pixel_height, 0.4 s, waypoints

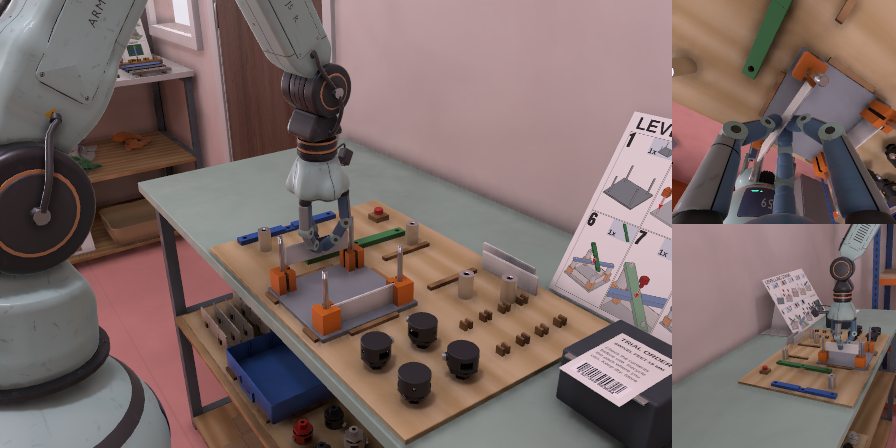R -41 435 861, -3 100 5, 53 6 -85, 2, tips 0 -11 147, 7 5 145, -5 5 146. Base. Camera 517, -1 42 91, 100 3 0

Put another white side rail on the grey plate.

R318242081498497504498t500507496i495496497m505495496
